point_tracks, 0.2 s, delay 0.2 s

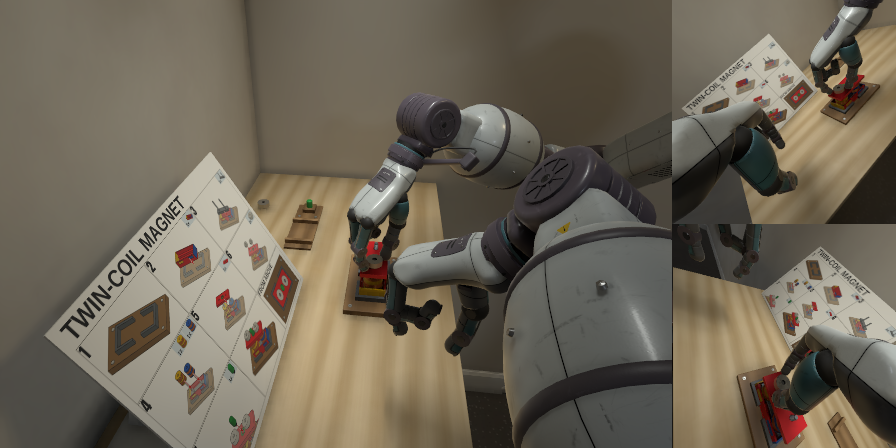R 69 57 800, -2 83 55, -81 32 -50, 16, tips 22 33 154, 24 85 155, 9 55 80. L 113 135 563, -1 84 54, 90 24 -36, 29, tips 22 -24 154, 22 -92 155, 9 -54 92. Base. Camera 570, 0 -84 -54
0: (378.6, 196.6, 0.734)
1: (381.5, 251.3, 0.809)
2: (366.2, 258.4, 0.791)
3: (0.022, 0.033, 0.154)
4: (0.024, 0.085, 0.155)
5: (0.009, 0.055, 0.080)
10: (438.3, 253.7, 0.499)
11: (444.7, 337.3, 0.554)
12: (406.8, 324.5, 0.572)
13: (0.022, -0.024, 0.154)
14: (0.022, -0.092, 0.155)
15: (0.009, -0.054, 0.092)
base: (0.000, 0.000, 0.000)

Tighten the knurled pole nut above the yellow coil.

0: (377.8, 195.6, 0.736)
1: (375.9, 252.4, 0.807)
2: (370.8, 257.9, 0.792)
3: (0.022, 0.044, 0.151)
4: (0.023, 0.076, 0.153)
5: (0.009, 0.054, 0.088)
10: (438.2, 254.1, 0.499)
11: (444.9, 337.7, 0.554)
12: (406.6, 324.8, 0.572)
14: (0.021, -0.091, 0.155)
15: (0.009, -0.055, 0.092)
